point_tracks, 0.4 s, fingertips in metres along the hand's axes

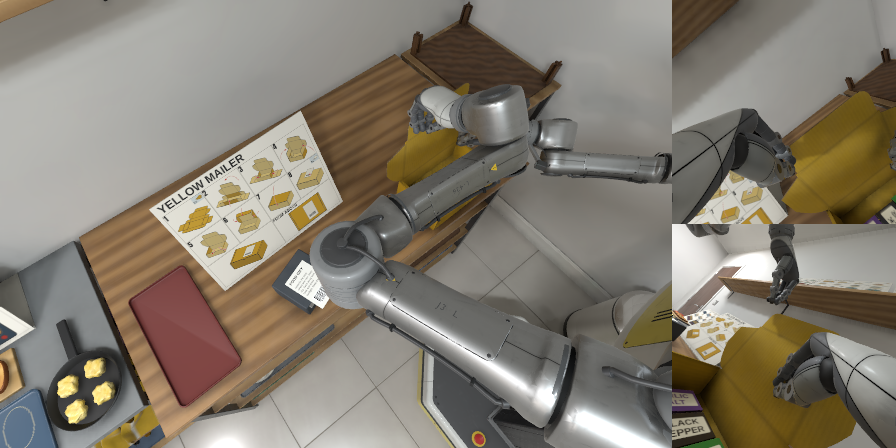R 352 -228 955, -74 16 66, -65 -42 -63, 0, tips 18 47 134, 25 59 136, 7 55 135, -12 55 131. L 205 -220 774, -6 26 96, 53 83 -19, 0, tips 17 -44 134, 25 -55 136, 7 -54 135, -11 -55 132. Base. Camera 916, -5 -43 -90
0: (508.6, 125.2, 0.876)
1: (463.8, 142.5, 0.961)
2: (460.7, 138.3, 0.948)
3 thumb: (0.018, 0.047, 0.134)
4 index: (0.025, 0.059, 0.136)
5 middle: (0.007, 0.055, 0.135)
6 ring: (-0.012, 0.055, 0.131)
10: (446.5, 91.0, 0.659)
11: (429.3, 128.3, 0.772)
12: (424.1, 121.5, 0.776)
13 thumb: (0.017, -0.044, 0.134)
14 index: (0.025, -0.055, 0.136)
15 middle: (0.007, -0.054, 0.135)
16 ring: (-0.011, -0.055, 0.132)
base: (0.000, 0.000, 0.000)

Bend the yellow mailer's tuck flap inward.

0: (508.0, 126.0, 0.877)
1: (463.1, 142.7, 0.961)
2: (460.1, 138.5, 0.949)
3 thumb: (0.018, 0.051, 0.133)
4 index: (0.025, 0.056, 0.135)
5 middle: (0.006, 0.053, 0.134)
6 ring: (-0.012, 0.056, 0.132)
10: (459.2, 53.4, 0.673)
11: (439.5, 95.5, 0.786)
12: (433.8, 89.2, 0.790)
13 thumb: (0.018, -0.048, 0.133)
14 index: (0.024, -0.053, 0.135)
15 middle: (0.007, -0.053, 0.135)
16 ring: (-0.011, -0.055, 0.131)
